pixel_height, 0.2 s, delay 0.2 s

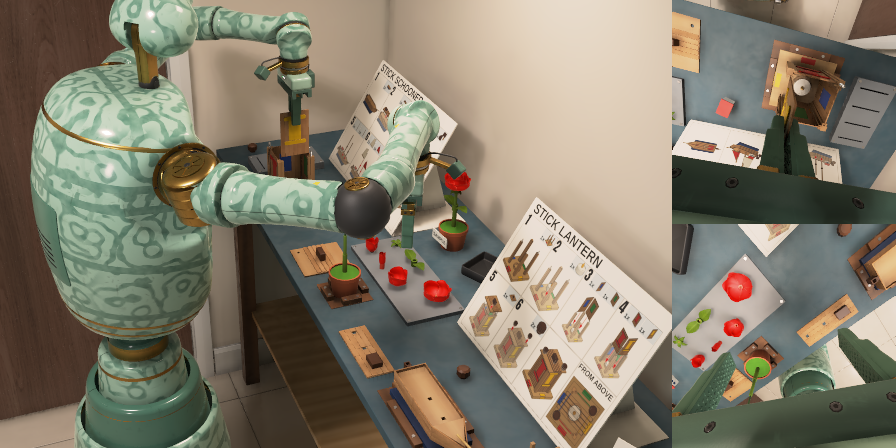R 140 909 1517, 0 100 0, -11 0 -99, 110. L -93 911 2002, 0 100 -1, -35 1 93, 3. Base. Camera 1143, 0 51 86, 100 0 0

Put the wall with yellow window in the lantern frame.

R408224234 L294121224500500500497 B500500500
